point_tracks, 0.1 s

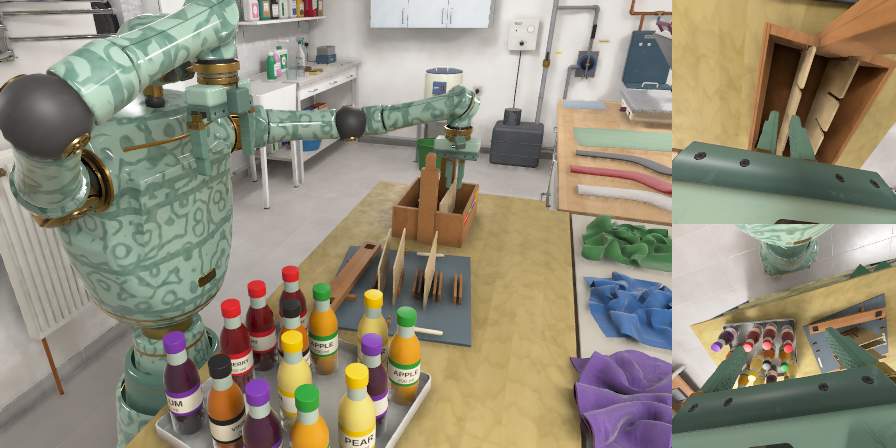R -180 -111 800, 2 91 42, 42 -39 82, 110. L 314 -108 1280, 2 91 42, -92 -14 36, 16. Base. Camera 1440, -2 -91 -42
0: (217.8, 81.7, 0.749)
1: (201.0, 167.6, 0.747)
2: (248.7, 146.1, 0.853)
10: (456.7, 137.9, 1.230)
11: (446.0, 181.5, 1.287)
12: (459.8, 183.0, 1.273)
base: (0.000, 0.000, 0.000)

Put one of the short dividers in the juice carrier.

0: (217.8, 82.0, 0.749)
1: (201.1, 168.0, 0.746)
2: (248.8, 146.3, 0.853)
10: (466.6, 140.9, 1.180)
11: (455.1, 186.1, 1.237)
12: (469.5, 187.7, 1.224)
